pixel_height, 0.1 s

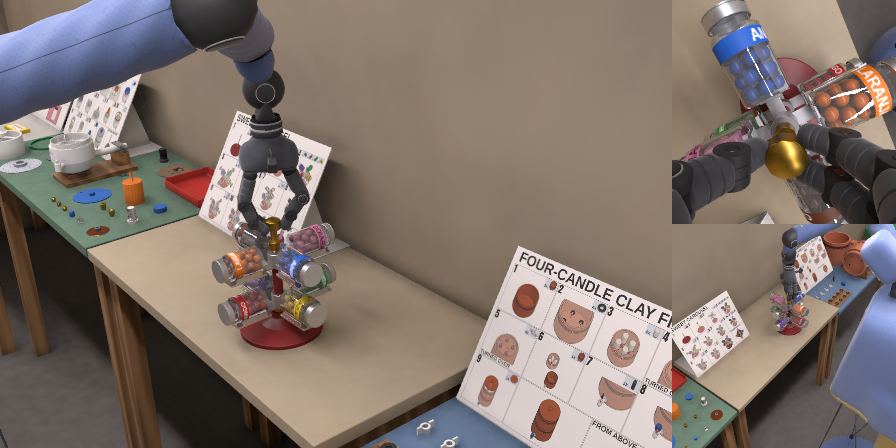R -152 661 1489, -1 100 -1, -99 -1 -11, 20, tips 0 -23 176, 15 19 177, -15 20 178. Base. Camera 899, -2 41 91, 100 5 0

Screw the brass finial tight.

R273221239500550500485t500522491i500483493m500481493
